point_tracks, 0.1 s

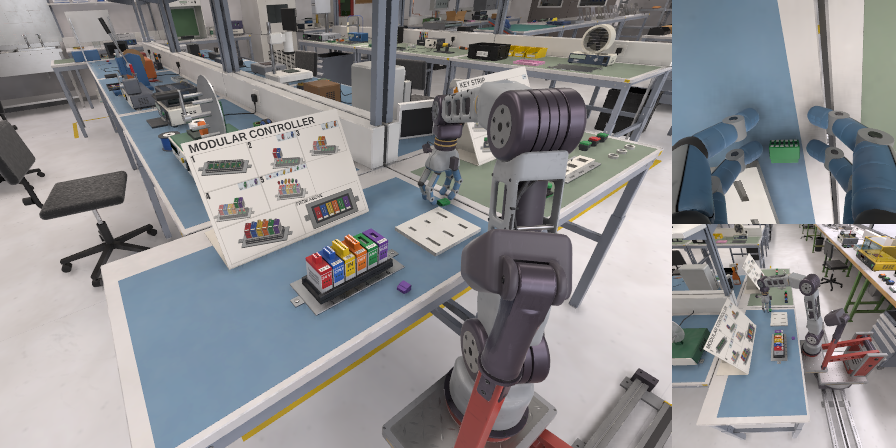R 306 -86 1019, 4 84 54, 90 -26 34, 45, tips 18 -31 146, 18 30 147, -18 31 146, -18 -30 146. Base. Camera 520, -4 -83 -55
0: (442.4, 156.5, 0.954)
1: (428.4, 197.0, 1.008)
2: (445.9, 191.9, 1.030)
3: (0.018, -0.031, 0.146)
4: (0.018, 0.030, 0.147)
5: (-0.018, 0.031, 0.146)
6: (-0.018, -0.030, 0.146)
base: (0.000, 0.000, 0.000)

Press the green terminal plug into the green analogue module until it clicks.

0: (442.4, 157.0, 0.955)
1: (428.5, 197.4, 1.009)
2: (445.6, 192.3, 1.030)
3: (0.018, -0.029, 0.146)
4: (0.018, 0.028, 0.146)
5: (-0.018, 0.029, 0.146)
6: (-0.018, -0.029, 0.146)
